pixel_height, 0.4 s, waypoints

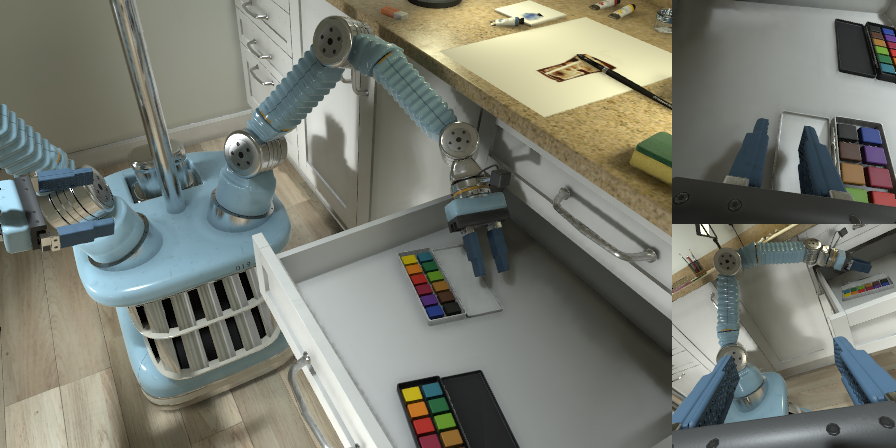R -359 492 618, 80 21 55, 50 25 -83, 94. L 261 660 645, 19 59 -78, -97 1 -23, 32. Camera 710, 0 66 75, 100 1 0

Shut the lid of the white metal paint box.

R093201217500500500500 L487276021503498501500
